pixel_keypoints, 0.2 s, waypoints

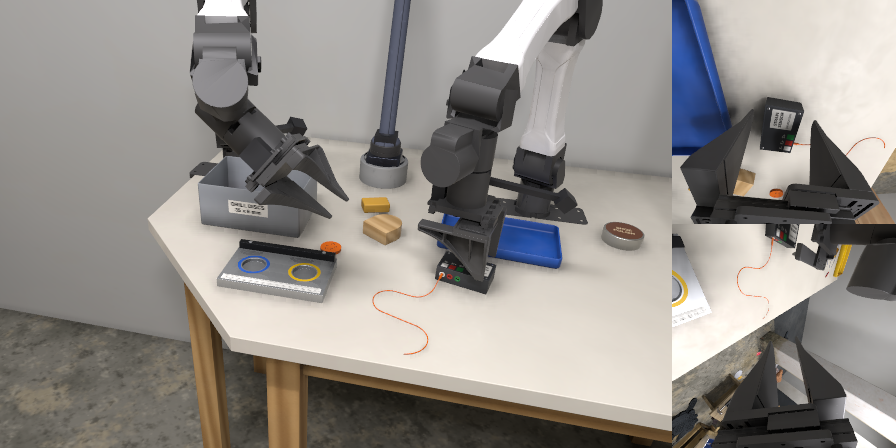R -4 -27 705, 71 70 2, 68 -68 -27, 29. L 225 56 821, -3 88 47, -46 41 -79, 75. Camera 483, 4 -87 -49

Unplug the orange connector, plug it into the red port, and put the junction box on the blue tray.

R430370500 L660457508639588508655543507
